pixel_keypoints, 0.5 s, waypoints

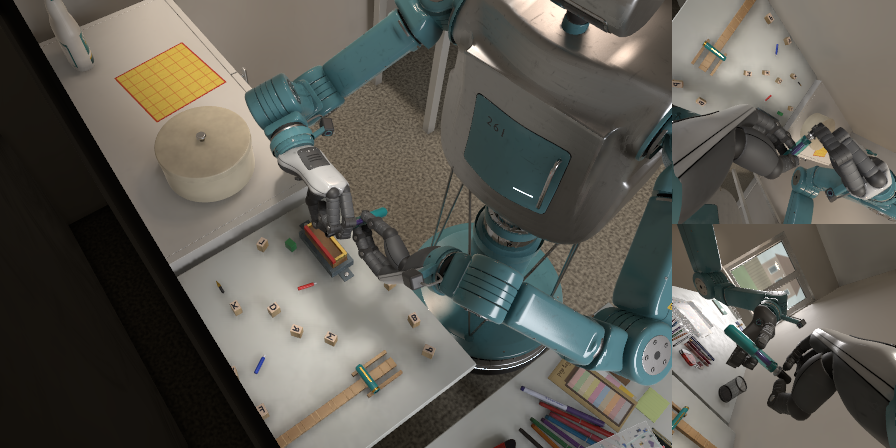R -4 22 840, 11 95 30, 50 21 -84, 8, tips 17 30 107, 18 63 107, 6 44 66. L 45 -1 862, -52 -75 40, 26 -59 -77, 8, tips 17 -36 124, 25 -59 125, 7 -59 125. Base. Camera 1020, -2 -55 -84

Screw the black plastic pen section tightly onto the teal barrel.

R465413571495524491499516494t500500500i500499500m500500507 L549610581531499507523499501t504472487i497515494m498514493
